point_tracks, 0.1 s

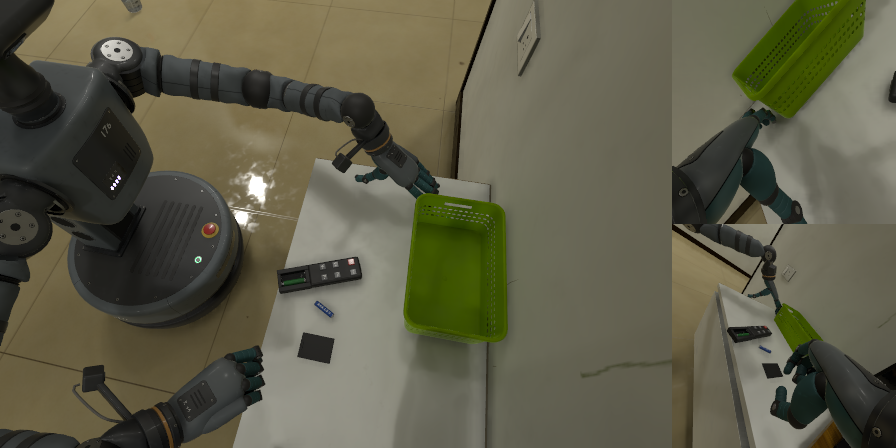R -140 235 584, 29 25 92, 73 -69 -4, 10, tips 18 29 106, 18 65 108, 6 43 74, -10 40 66, -21 39 60. L 124 -61 818, -1 46 89, -89 -41 21, 96, tips 15 36 106, 21 -130 107, 4 -130 108, -13 -130 104, -31 -124 85. Camera 714, -2 -47 -88
0: (198.0, 383.4, 0.473)
1: (239.0, 378.7, 0.584)
2: (252.8, 365.9, 0.583)
3: (0.018, 0.029, 0.106)
4: (0.018, 0.065, 0.108)
5: (0.006, 0.043, 0.074)
6: (-0.010, 0.040, 0.066)
7: (-0.021, 0.039, 0.060)
10: (400.2, 162.4, 0.711)
11: (367.6, 185.2, 0.830)
12: (415.9, 206.0, 0.806)
13: (0.015, 0.036, 0.106)
14: (0.021, -0.130, 0.107)
15: (0.004, -0.130, 0.108)
16: (-0.013, -0.130, 0.104)
17: (-0.031, -0.124, 0.085)

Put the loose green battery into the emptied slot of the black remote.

0: (198.0, 383.5, 0.473)
1: (239.0, 378.8, 0.584)
2: (252.8, 365.8, 0.583)
10: (409.3, 166.3, 0.711)
11: (375.9, 188.6, 0.830)
12: (424.6, 209.2, 0.805)
13: (0.014, 0.036, 0.106)
15: (0.004, -0.131, 0.108)
16: (-0.013, -0.131, 0.104)
17: (-0.031, -0.125, 0.084)
